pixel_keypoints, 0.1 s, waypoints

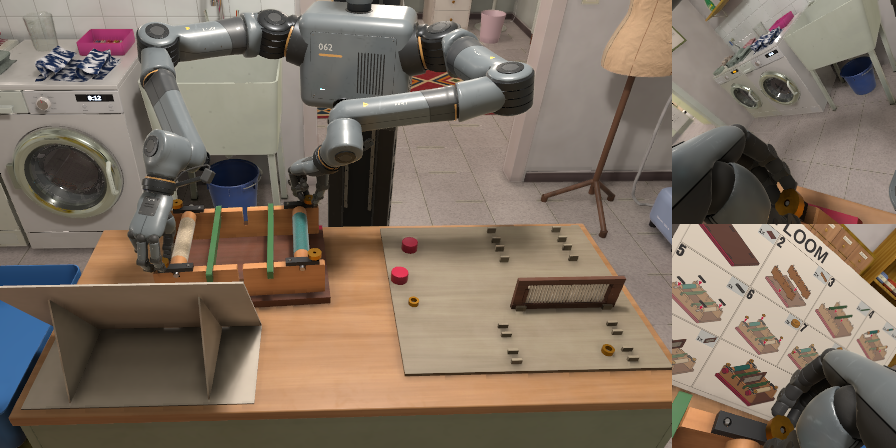R -351 73 1091, -3 82 57, -25 54 -80, 20, tips 17 28 123, 25 63 124, 6 65 125, -14 43 56. L -61 -65 1281, -5 79 62, 77 42 -48, 19, tips 14 -30 122, 25 -66 124, 6 -64 123, -14 -43 56. Base. Camera 839, 1 -80 -60

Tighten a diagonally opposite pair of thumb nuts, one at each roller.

R318478497331548491321556506t501519494i500494498m500490496r500500500 L474392500477460503470455497t503478492i499511497m500508497r500501500 B500500500
